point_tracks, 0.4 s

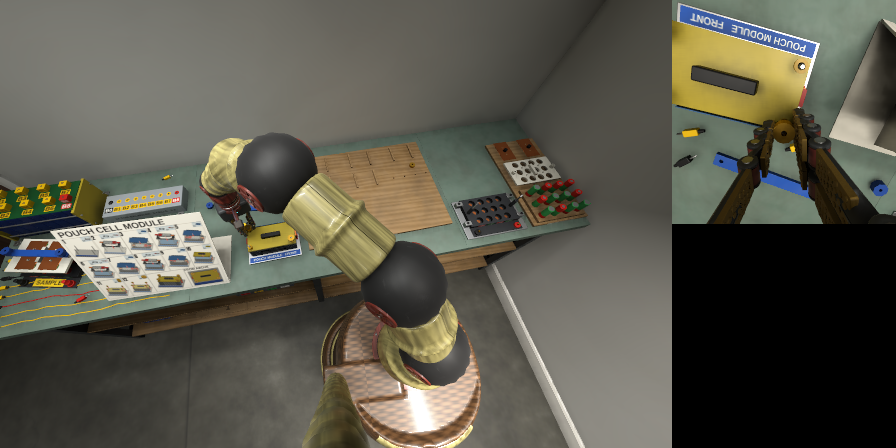R -323 13 939, 0 45 89, -88 43 -22, 21. Camera 942, 0 -45 -89
0: (235.3, 210.1, 0.832)
1: (252.0, 224.0, 0.944)
2: (241.2, 228.9, 0.935)

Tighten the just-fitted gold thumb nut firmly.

0: (235.3, 210.1, 0.832)
1: (249.3, 225.7, 0.941)
2: (243.8, 227.2, 0.938)
